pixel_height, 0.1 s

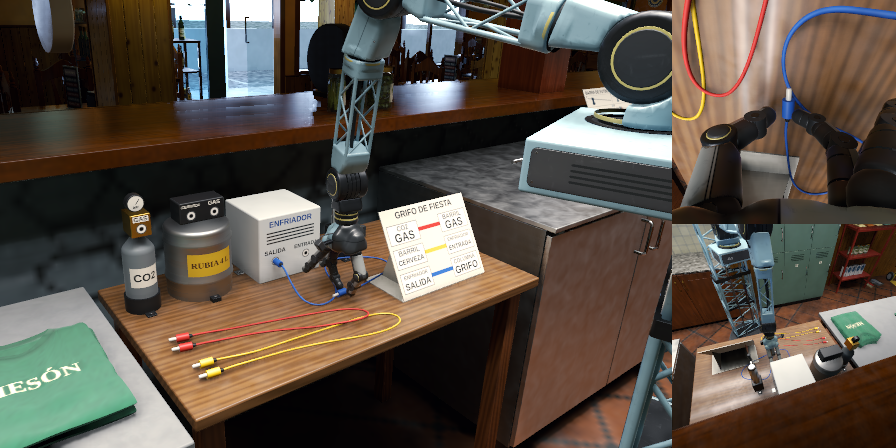R 46 684 1335, 2 100 -2, -66 3 75, 21, tips 0 -23 176, 30 125 157, 0 21 178, -30 124 158. Base. Camera 716, 1 36 93, 100 -3 0

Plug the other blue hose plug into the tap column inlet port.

R344286026500500500501t500500500i500500500m500500500r500501500 B500500500
